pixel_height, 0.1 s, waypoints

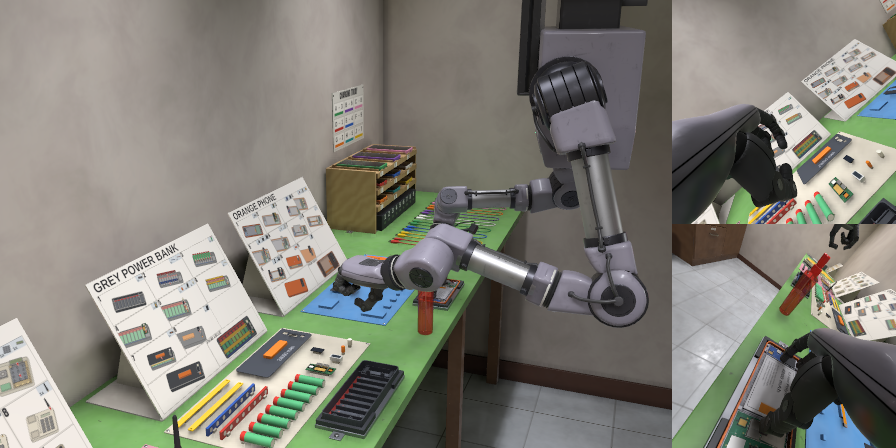R 259 732 1764, 0 100 0, -49 0 -87, 56, tips 15 -2 125, 25 93 126, 5 45 63, -12 42 56, -28 40 51. L 15 555 1285, -39 87 31, 68 50 -54, 10, tips 16 -29 108, 22 -64 110, 5 -43 74, -11 -40 66, -27 -37 59. Base. Camera 758, -1 30 96, 100 2 0

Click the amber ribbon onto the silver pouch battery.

R436285029500501500501t500499500i500503500m500499506r500499505l500499504 L349298203501500499501t500502500i500500500m500500500r500500500l500499500
